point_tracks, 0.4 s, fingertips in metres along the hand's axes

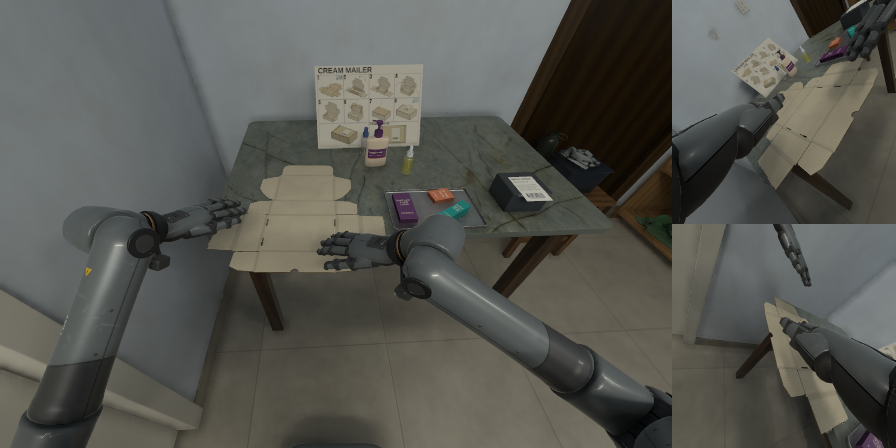R 49 112 603, -10 64 76, -82 -49 31, 29, tips 62 100 76, 33 141 98, 6 151 104, -22 142 100. L -275 44 615, 10 56 83, -46 76 -46, 27, tips 58 -103 74, 33 -140 100, 6 -153 101, -22 -144 97. Base. Head 0 46. Camera 1338, 0 -70 -72
0: (367.1, 241.3, 0.512)
1: (366.3, 279.3, 0.596)
2: (347.8, 267.2, 0.611)
3 thumb: (0.062, 0.100, 0.076)
4 index: (0.033, 0.141, 0.098)
5 middle: (0.006, 0.151, 0.104)
6 ring: (-0.022, 0.142, 0.100)
10: (184.4, 211.3, 0.516)
11: (206.9, 250.9, 0.604)
12: (220.6, 234.5, 0.626)
13 thumb: (0.058, -0.103, 0.074)
14 index: (0.033, -0.140, 0.100)
15 middle: (0.006, -0.153, 0.101)
16 ring: (-0.022, -0.144, 0.097)
base: (0.000, 0.000, 0.000)
head: (0.002, 0.801)

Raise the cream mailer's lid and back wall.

0: (367.1, 241.4, 0.512)
1: (366.1, 279.1, 0.596)
2: (348.0, 267.3, 0.611)
3 thumb: (0.058, 0.103, 0.074)
4 index: (0.033, 0.142, 0.096)
5 middle: (0.006, 0.153, 0.101)
6 ring: (-0.022, 0.144, 0.097)
10: (184.4, 211.3, 0.516)
11: (206.8, 251.0, 0.604)
12: (220.8, 234.4, 0.626)
13 thumb: (0.059, -0.103, 0.074)
14 index: (0.034, -0.142, 0.097)
16 ring: (-0.021, -0.144, 0.097)
base: (0.014, 0.000, 0.003)
head: (0.003, 0.802)
